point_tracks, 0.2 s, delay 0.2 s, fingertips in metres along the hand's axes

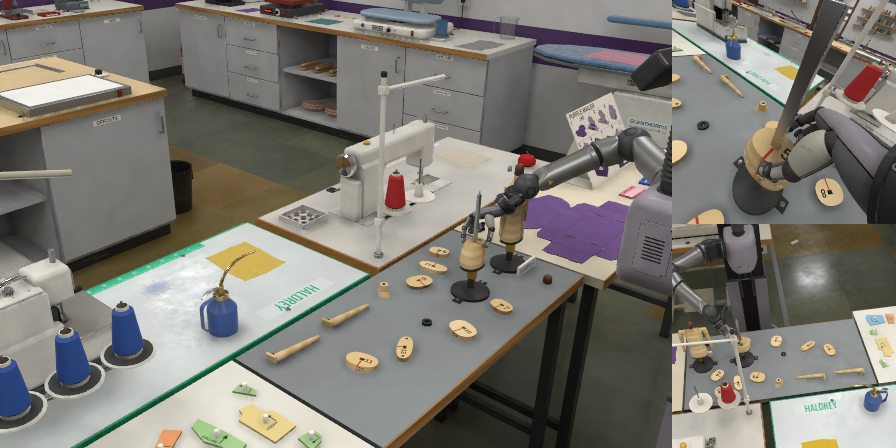R 379 47 1932, -25 97 -4, -88 -21 43, 33, tips 13 8 104, 13 69 105, 5 38 52, -8 36 47. Base. Camera 1795, 0 -90 -43
0: (484.7, 197.7, 1.937)
1: (483.4, 242.4, 1.921)
2: (464.6, 238.1, 1.944)
3 thumb: (0.013, 0.008, 0.104)
4 index: (0.013, 0.069, 0.105)
5 middle: (0.005, 0.038, 0.052)
6 ring: (-0.008, 0.036, 0.047)
base: (0.000, 0.000, 0.000)

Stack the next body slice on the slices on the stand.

0: (484.6, 197.7, 1.937)
1: (485.4, 242.9, 1.918)
2: (462.6, 237.6, 1.946)
3 thumb: (0.013, 0.001, 0.105)
4 index: (0.013, 0.078, 0.105)
5 middle: (0.005, 0.038, 0.060)
6 ring: (-0.008, 0.034, 0.054)
